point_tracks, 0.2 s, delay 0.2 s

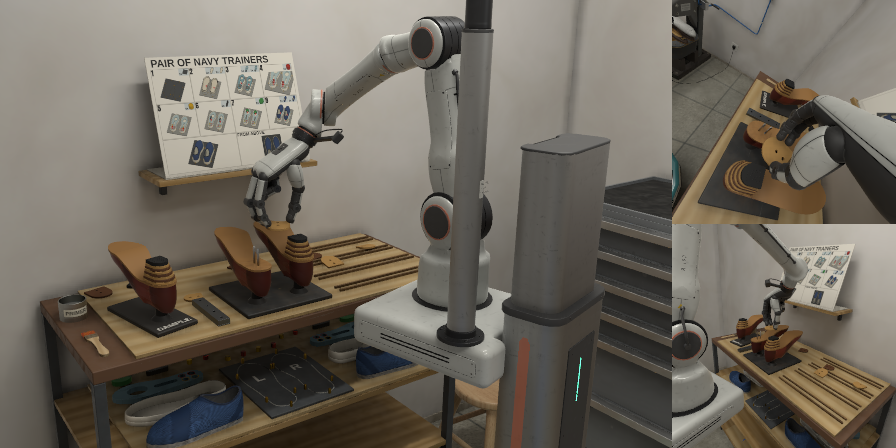R -141 -17 1792, 0 96 29, -90 13 -41, 43, tips 22 37 176, 33 101 177, 9 102 179, -14 60 80, -31 60 73. Base. Camera 717, 0 -96 -29
0: (276.3, 168.4, 1.757)
1: (289.6, 214.5, 1.804)
2: (265.6, 217.7, 1.779)
3: (0.022, 0.037, 0.176)
4: (0.033, 0.101, 0.177)
5: (0.009, 0.102, 0.179)
6: (-0.014, 0.060, 0.080)
7: (-0.031, 0.060, 0.073)
base: (0.000, 0.000, 0.000)

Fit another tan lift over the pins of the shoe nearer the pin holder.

0: (257.7, 175.4, 1.701)
1: (266.0, 222.5, 1.753)
2: (251.5, 226.9, 1.718)
3: (0.023, 0.048, 0.174)
5: (0.009, 0.094, 0.176)
7: (-0.031, 0.059, 0.073)
